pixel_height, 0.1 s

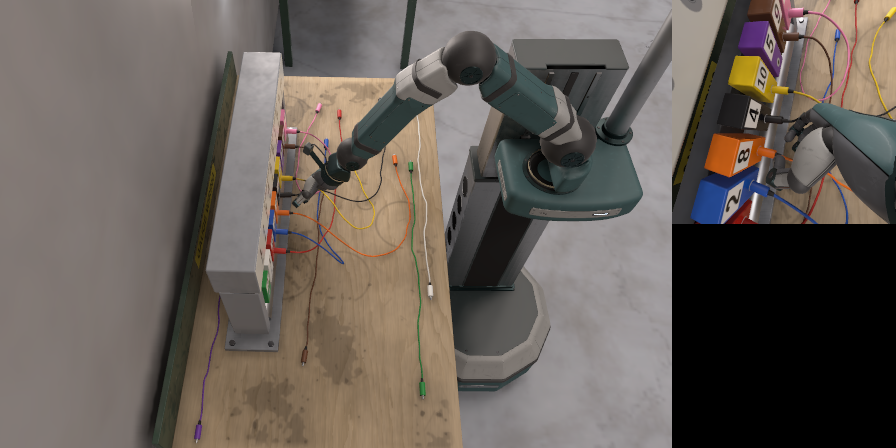R -108 1206 831, -68 53 -50, 5 72 70, 15, tips 17 27 107, 17 70 108, 6 43 74. Base. Camera 1340, 0 84 54, 100 0 0

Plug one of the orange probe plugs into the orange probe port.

R300203152508489507499t500500500i500498500m500500500 B500500500
